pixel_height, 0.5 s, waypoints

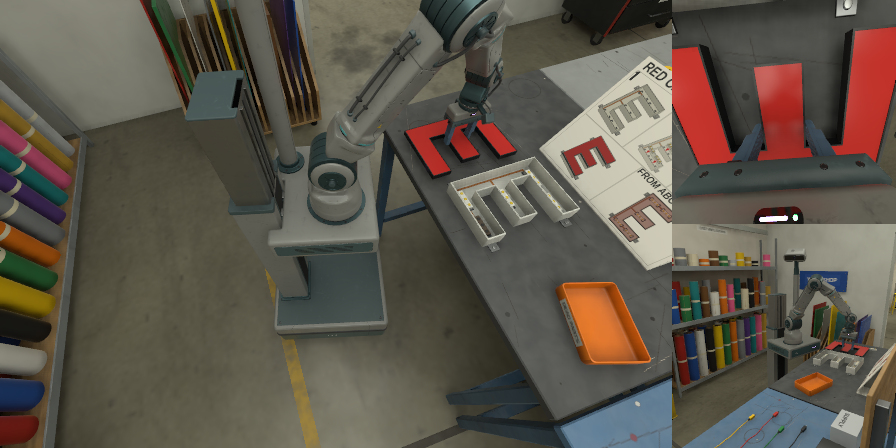R 341 717 716, 0 100 0, -95 0 -32, 57. Base. Camera 749, -4 86 50, 100 5 0

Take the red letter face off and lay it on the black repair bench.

R455140016500501499490 B500500500
